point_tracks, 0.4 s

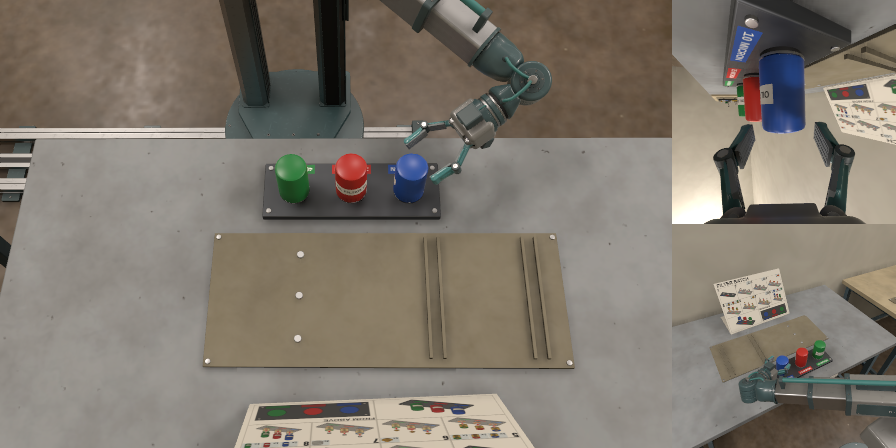R 156 -115 1218, -80 58 13, 50 78 -37, 74. Base. Camera 1167, -2 -42 -91
0: (476.9, 119.5, 1.202)
1: (407.4, 140.2, 1.236)
2: (436.0, 179.2, 1.200)
base: (0.000, 0.000, 0.000)

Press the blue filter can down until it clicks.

0: (472.7, 103.4, 1.138)
1: (417.8, 142.3, 1.204)
2: (431.2, 160.4, 1.188)
